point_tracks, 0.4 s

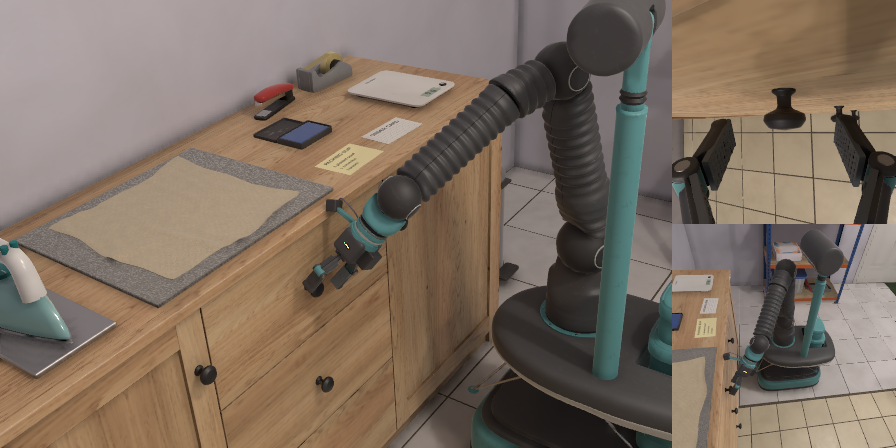R -24 113 1580, -58 69 43, 58 -1 81, 77. Camera 974, -8 -87 -49
0: (360.3, 239.8, 1.528)
1: (306.8, 284.9, 1.540)
2: (337.2, 281.2, 1.619)

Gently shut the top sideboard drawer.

0: (391.2, 224.0, 1.490)
1: (336.1, 270.4, 1.502)
2: (365.8, 267.3, 1.581)
